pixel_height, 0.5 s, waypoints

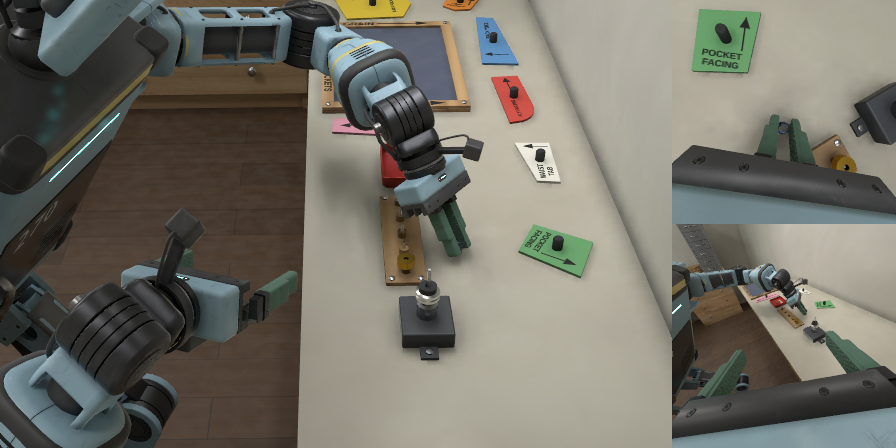R -109 615 761, 38 36 85, 92 -6 -39, 110. L 171 861 1129, 39 86 -33, -64 -1 -77, 16. Base. Camera 884, -1 59 81, 100 1 0

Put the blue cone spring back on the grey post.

R233271270 L463214086500503500484 B500500500
